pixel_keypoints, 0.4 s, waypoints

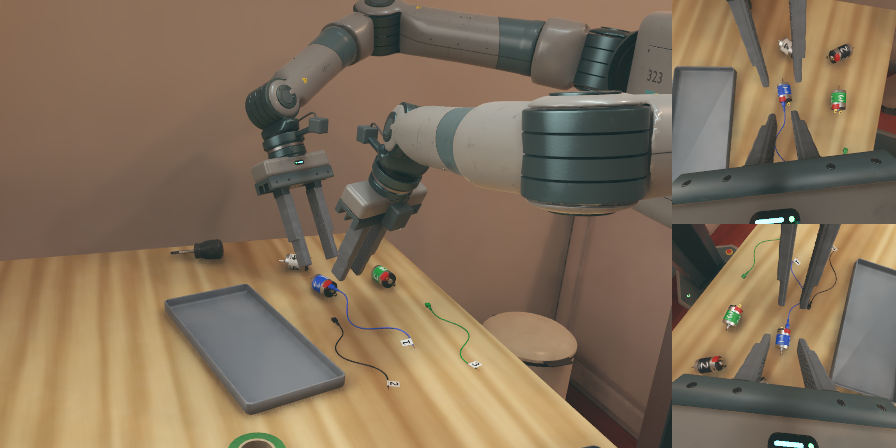R -30 51 1126, 29 96 -4, -74 20 -64, 46. L 20 67 1065, -33 72 61, 74 -20 64, 25. Camera 506, 6 -94 -35

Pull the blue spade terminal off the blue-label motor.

R468481500503579500473594500 L530508526
